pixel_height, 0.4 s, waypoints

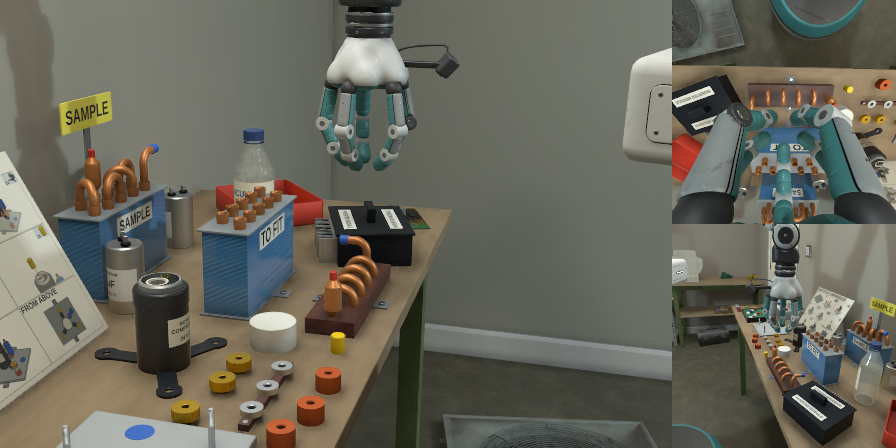R 41 220 1040, 0 100 0, -93 0 -38, 35, tips 0 -26 147, 24 -8 146, 15 20 146, -15 20 146, -24 -8 147. Base. Camera 414, 0 29 96, 100 -1 0

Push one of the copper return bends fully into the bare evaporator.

R355224102501501500501t500500500i500500500m500500500r500500500l500500500 B500500500
